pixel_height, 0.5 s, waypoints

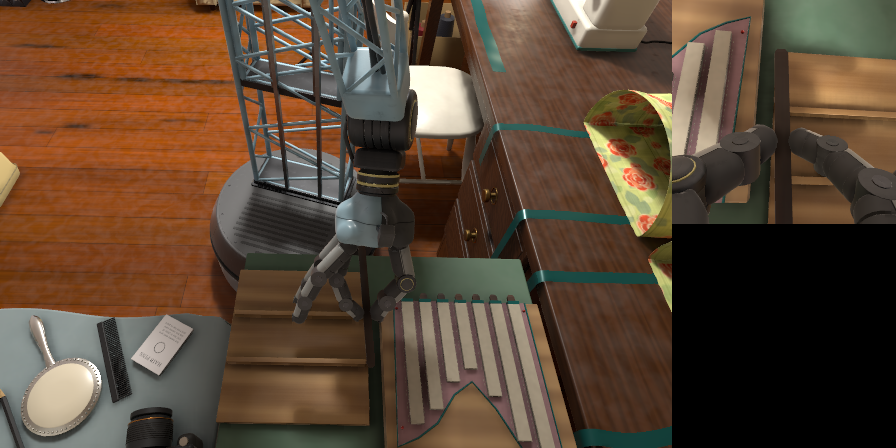R 58 603 279, -5 76 -65, -100 -5 2, 7, tips 0 -17 176, 30 100 173, 0 13 178, -30 102 174. Camera 706, 1 81 58, 100 -2 0

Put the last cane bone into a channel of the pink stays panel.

R394247113501498500493t500519492i500495503m500472485r500498501
